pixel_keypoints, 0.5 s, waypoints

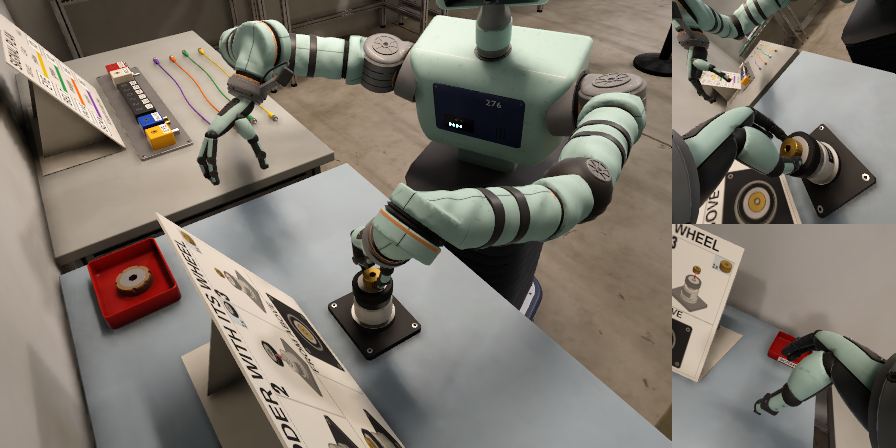R -158 -88 793, 23 92 31, -89 33 -31, 70, tips 13 -2 105, 18 81 106, 4 81 106. L 53 74 701, 6 75 66, 54 54 -65, 13, tips 13 -22 104, 13 -58 105, 6 -38 53. Base. Camera 619, -6 -75 -65

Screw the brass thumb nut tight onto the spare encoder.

R380308501429405502375432500t500500500i500500500m500500500 L534480502547582505524569496t500502500i500497500m500500500 B500500500
